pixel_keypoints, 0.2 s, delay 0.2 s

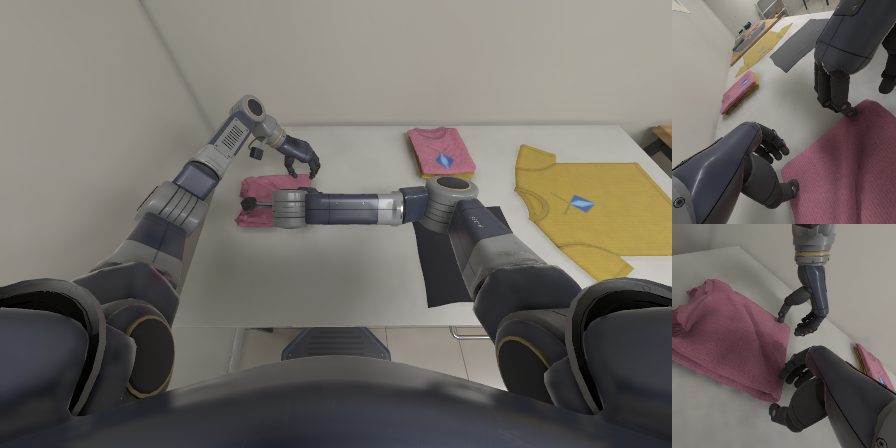R -89 -26 655, 0 50 87, 9 -86 49, 37, tips 15 21 124, 21 73 125, 4 73 126, -12 74 122, -27 76 109. L -107 -161 733, 0 50 87, -100 0 0, 37, tips 15 -21 124, 21 -72 125, 4 -73 126, -13 -74 121, -27 -75 109. Base. Head 0 60. Camera 1407, 0 -50 -87

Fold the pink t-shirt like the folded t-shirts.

R463454532466505524470476530t500500500i500500500m500500500r500500500l500500500 L463390526460431523476431523t500500500i500500500m500499500r500501501l500500500 E500499
